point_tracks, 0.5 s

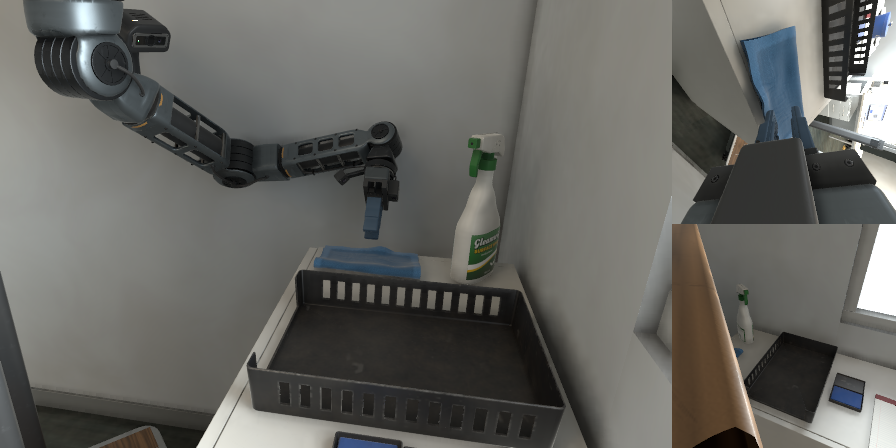R 72 12 968, -16 88 -44, -13 -46 -88, 23. Camera 410, 2 -93 -36
0: (377.6, 179.3, 1.021)
1: (371.0, 233.5, 0.986)
2: (369.6, 224.0, 0.949)

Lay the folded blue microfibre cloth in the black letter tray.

0: (378.9, 157.4, 1.003)
1: (372.2, 211.8, 0.969)
2: (370.8, 201.3, 0.931)
